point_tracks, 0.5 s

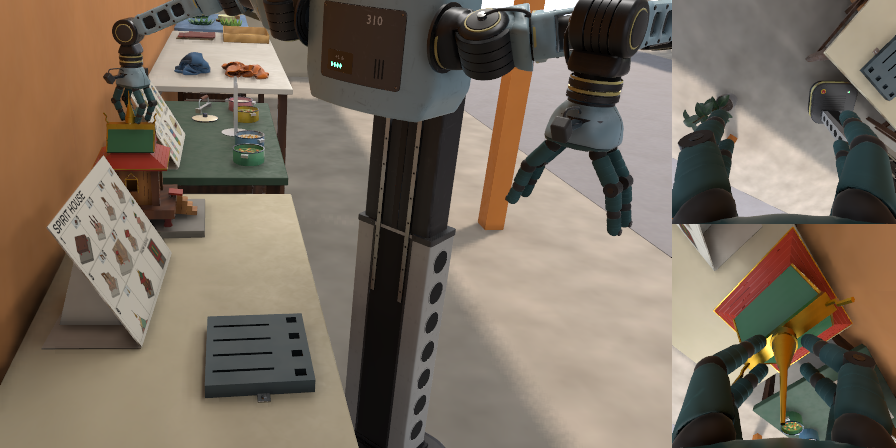R -544 -293 1712, -5 91 40, -88 -23 41, 35, tips 18 -26 131, 19 25 131, -19 26 131, -19 -26 131. L 295 -24 804, -6 91 40, -75 -31 58, 112, tips 19 66 131, 19 -66 131, -19 -66 131, -19 66 131. Base. Camera 1500, 6 -91 -40
0: (130.9, 70.1, 1.663)
1: (141.9, 116.6, 1.700)
2: (126.7, 113.3, 1.723)
3: (0.018, -0.026, 0.131)
4: (0.019, 0.025, 0.131)
5: (-0.019, 0.026, 0.131)
6: (-0.019, -0.026, 0.131)
10: (587.7, 111.4, 0.756)
11: (519.2, 189.8, 0.843)
12: (619.3, 220.0, 0.766)
13: (0.019, 0.066, 0.131)
14: (0.019, -0.066, 0.131)
15: (-0.019, -0.066, 0.131)
16: (-0.019, 0.066, 0.131)
base: (0.000, 0.000, 0.000)

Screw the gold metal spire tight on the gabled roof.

0: (122.0, 69.8, 1.660)
1: (134.7, 113.4, 1.726)
2: (116.1, 116.1, 1.689)
10: (587.8, 111.5, 0.756)
11: (519.2, 189.9, 0.843)
12: (619.3, 220.1, 0.766)
base: (0.000, 0.000, 0.001)
